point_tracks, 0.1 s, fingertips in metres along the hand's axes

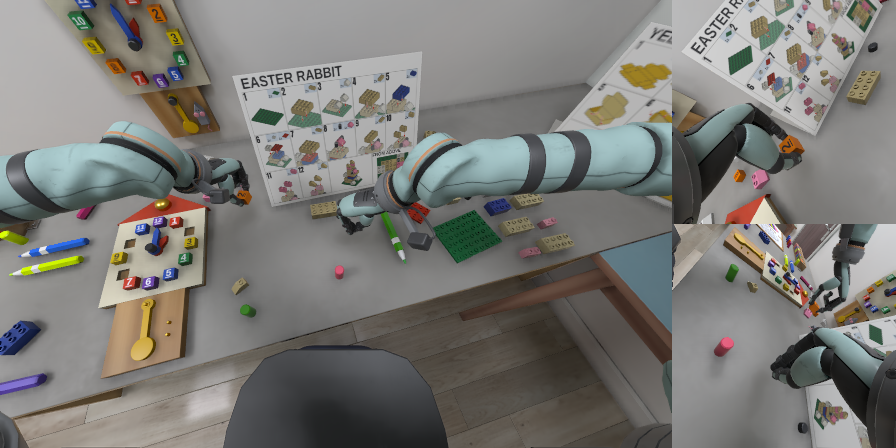R 34 9 442, 0 49 87, -96 -23 13, 0, tips 11 36 104, 18 42 106, 3 42 105. L -193 -59 465, 7 53 84, -17 84 -52, 9, tips 13 -23 104, 13 -52 105, 5 -38 53. Base. Head 0 45. Camera 1234, 0 -50 -87
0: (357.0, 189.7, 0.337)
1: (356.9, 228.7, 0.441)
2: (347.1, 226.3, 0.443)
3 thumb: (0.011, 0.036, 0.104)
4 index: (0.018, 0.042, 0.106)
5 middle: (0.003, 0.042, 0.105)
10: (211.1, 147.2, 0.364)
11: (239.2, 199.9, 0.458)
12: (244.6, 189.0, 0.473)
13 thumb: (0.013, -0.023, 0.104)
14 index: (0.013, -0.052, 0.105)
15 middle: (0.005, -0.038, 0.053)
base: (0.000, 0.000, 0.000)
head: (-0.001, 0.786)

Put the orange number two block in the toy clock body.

0: (357.0, 189.7, 0.338)
1: (357.1, 228.7, 0.441)
2: (347.0, 226.3, 0.443)
3 thumb: (0.012, 0.039, 0.102)
4 index: (0.018, 0.040, 0.104)
5 middle: (0.003, 0.042, 0.104)
10: (190.5, 149.3, 0.362)
11: (224.4, 200.8, 0.457)
12: (231.0, 193.9, 0.465)
13 thumb: (0.013, -0.031, 0.102)
14 index: (0.014, -0.045, 0.103)
15 middle: (0.005, -0.037, 0.053)
head: (-0.003, 0.786)
